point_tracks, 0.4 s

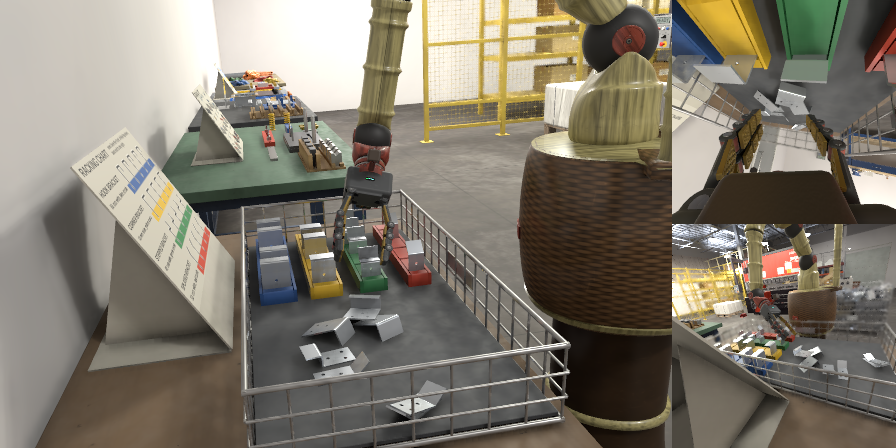R 49 51 1059, -10 84 -54, 99 16 6, 72. Base. Camera 500, -6 -95 -31
0: (365.8, 197.9, 1.124)
1: (336.7, 246.5, 1.057)
2: (385.3, 254.1, 1.062)
base: (0.000, 0.000, 0.000)

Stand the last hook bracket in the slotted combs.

0: (371.2, 213.7, 1.109)
1: (339.3, 265.6, 1.053)
2: (388.8, 267.4, 1.031)
